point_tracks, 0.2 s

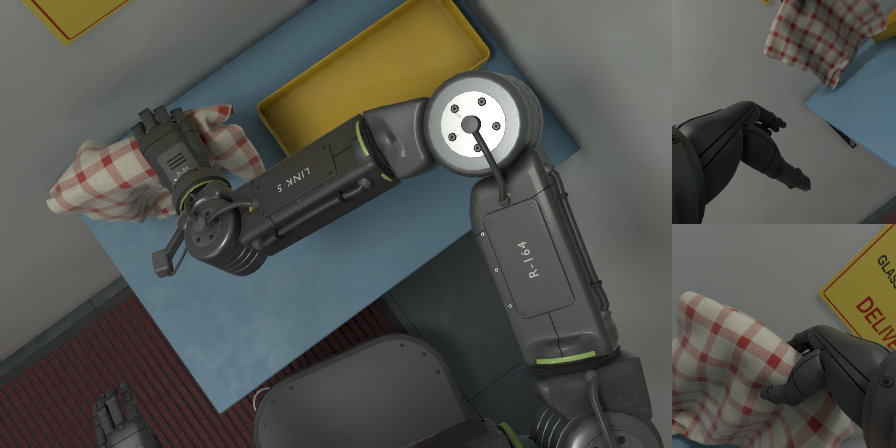R -208 -88 1063, -20 -18 96, -53 -80 -26, 49, tips 17 8 104, 18 71 105, 3 69 105, -10 65 102, -24 65 92. L -266 256 1185, -25 -27 93, 43 83 35, 74, tips 13 5 105, 17 -81 107, 3 -83 105, -11 -83 102, -23 -82 89. Base. Camera 1296, -1 -12 -99
0: (162.3, 160.8, 0.947)
1: (178.0, 172.7, 1.072)
2: (144.5, 125.5, 1.054)
3: (0.017, 0.008, 0.104)
4: (0.018, 0.071, 0.105)
5: (0.003, 0.069, 0.105)
6: (-0.010, 0.065, 0.102)
7: (-0.024, 0.065, 0.092)
10: (140.5, 461.1, 1.073)
11: (154.2, 440.7, 1.201)
12: (118.3, 387.6, 1.168)
13: (0.013, 0.005, 0.105)
14: (0.017, -0.081, 0.107)
15: (0.003, -0.083, 0.105)
16: (-0.011, -0.083, 0.102)
17: (-0.023, -0.082, 0.089)
base: (0.000, 0.000, 0.000)

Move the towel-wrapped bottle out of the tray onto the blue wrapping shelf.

0: (154.8, 149.8, 0.945)
1: (159.8, 147.0, 1.066)
2: (133.4, 110.0, 1.045)
3: (0.017, 0.052, 0.089)
4: (0.017, 0.045, 0.100)
5: (0.004, 0.055, 0.102)
6: (-0.010, 0.061, 0.101)
7: (-0.023, 0.063, 0.092)
10: (140.6, 461.4, 1.073)
11: (154.3, 440.9, 1.201)
12: (118.4, 387.9, 1.168)
13: (0.013, 0.005, 0.104)
14: (0.017, -0.083, 0.106)
15: (0.004, -0.083, 0.105)
16: (-0.011, -0.083, 0.103)
17: (-0.024, -0.082, 0.089)
